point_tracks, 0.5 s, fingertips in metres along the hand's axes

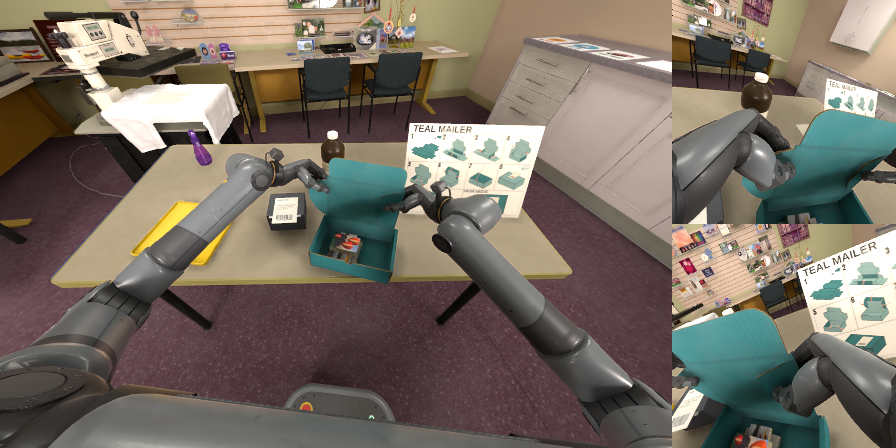R 148 -55 622, -79 21 57, 32 -65 68, 2, tips 17 33 122, 24 52 124, 6 53 124, -13 56 120. L -28 -109 640, 80 50 33, -17 72 -68, 7, tips 17 -33 123, 24 -56 125, 6 -56 124, -13 -56 121. Base. Head 6 49. Camera 1309, 0 -66 -75
0: (433.3, 190.6, 0.553)
1: (387.6, 205.7, 0.614)
2: (388.8, 200.9, 0.629)
3 thumb: (0.017, 0.033, 0.122)
4 index: (0.024, 0.052, 0.124)
5 middle: (0.006, 0.053, 0.124)
6 ring: (-0.013, 0.056, 0.120)
10: (288.8, 159.7, 0.600)
11: (324.2, 187.6, 0.631)
12: (326.1, 181.9, 0.649)
13 thumb: (0.017, -0.033, 0.123)
14 index: (0.024, -0.056, 0.125)
15 middle: (0.006, -0.056, 0.124)
16 ring: (-0.013, -0.056, 0.121)
base: (0.000, 0.000, 0.000)
head: (0.097, 0.850)

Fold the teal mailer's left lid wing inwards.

0: (431.8, 192.3, 0.558)
1: (386.7, 207.1, 0.620)
2: (387.9, 202.8, 0.634)
3 thumb: (0.019, 0.053, 0.114)
4 index: (0.023, 0.037, 0.116)
5 middle: (0.006, 0.046, 0.120)
6 ring: (-0.013, 0.054, 0.120)
10: (262.2, 162.0, 0.617)
11: (300.6, 187.3, 0.655)
12: (299.8, 175.0, 0.701)
13 thumb: (0.017, -0.016, 0.123)
14 index: (0.026, -0.078, 0.125)
15 middle: (0.006, -0.078, 0.124)
16 ring: (-0.015, -0.078, 0.121)
base: (0.000, 0.000, 0.001)
head: (0.095, 0.849)
